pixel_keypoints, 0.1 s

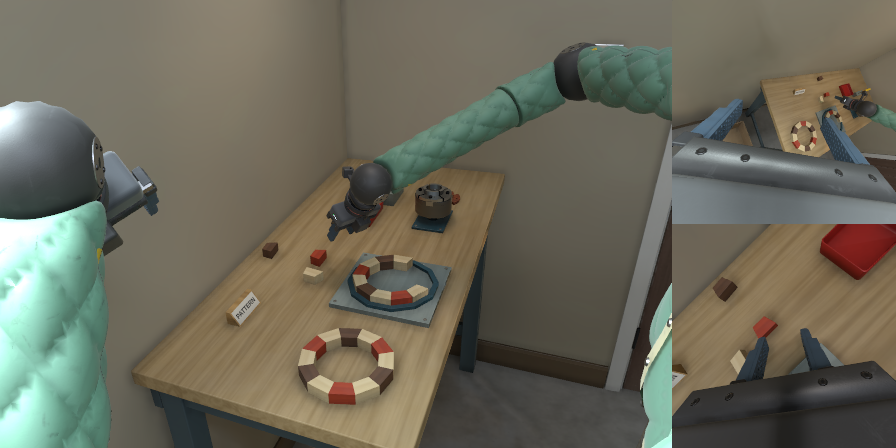R 13 19 1291, -29 50 82, 82 -31 48, 46. L -253 12 572, -21 26 94, 76 -57 32, 110. Base. Camera 1539, -5 -88 -47

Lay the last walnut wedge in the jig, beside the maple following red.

R496472506474512514498502506 L235466500316465500208569500 B500500500
